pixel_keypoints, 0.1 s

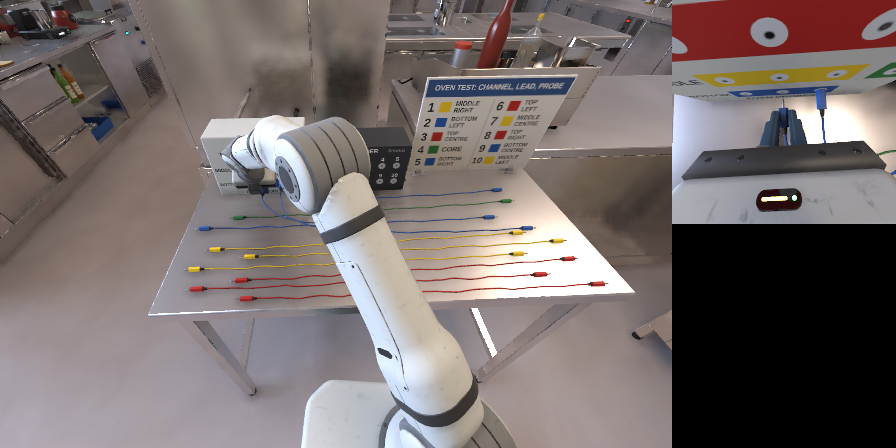R -228 -107 854, -5 23 97, 100 -6 6, 12. Base. Head 3 46. Camera 591, 0 -70 -72

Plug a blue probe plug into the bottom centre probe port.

R417423502423447502430447501 B500500500
